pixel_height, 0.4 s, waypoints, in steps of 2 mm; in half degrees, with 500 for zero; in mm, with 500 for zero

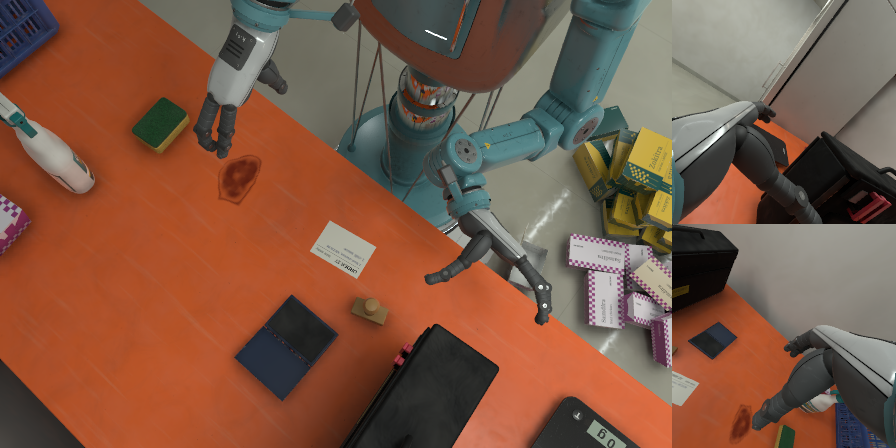R -109 631 373, 0 100 0, -65 0 -76, 96, tips 15 -12 123, 21 106 124, 4 106 125. L 209 779 160, -34 15 -93, -94 4 35, 96, tips 15 33 109, 21 -127 109, 4 -127 111. Camera 1842, 0 94 34, 100 0 0

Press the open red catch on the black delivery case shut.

done
